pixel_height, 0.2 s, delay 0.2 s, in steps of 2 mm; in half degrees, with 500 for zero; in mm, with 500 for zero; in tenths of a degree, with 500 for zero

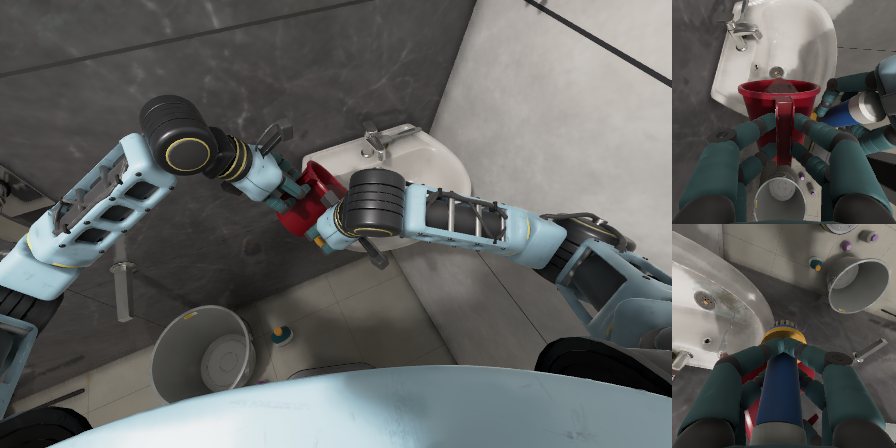R -11 476 266, -26 90 34, -73 5 -68, 0, tips 19 -5 128, 19 5 129, -19 12 129, -19 -15 130. L -77 412 319, 46 84 31, 50 4 -86, 11, tips 18 14 131, 19 -13 130, -19 -13 130, -19 14 131. Base. Camera 1505, 0 86 51, 100 0 0

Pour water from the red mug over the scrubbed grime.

R346235514500500500501t499516490i500471479m500468478r500535478 L312190547495500507489t500473485i500539471m500538473r500461473 B500500500
